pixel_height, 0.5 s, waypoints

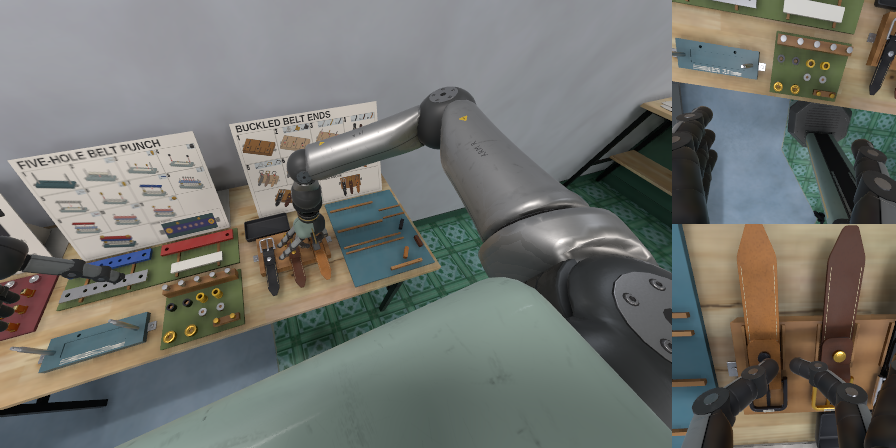R -79 634 378, -4 100 -1, -93 -4 -36, 10, tips 0 -14 145, 23 102 130, 0 13 147, -23 98 133. L -442 354 120, 0 100 0, 93 0 37, 126, tips 0 76 145, 23 -74 147, 0 -74 147, -23 -74 147. Base. Head -22 54. Camera 701, 0 81 59, 100 0 0

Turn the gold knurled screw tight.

R302245067499373500501t500500500i500501499m500500500r500505496 L057292346500500500500 B500500500 E501500
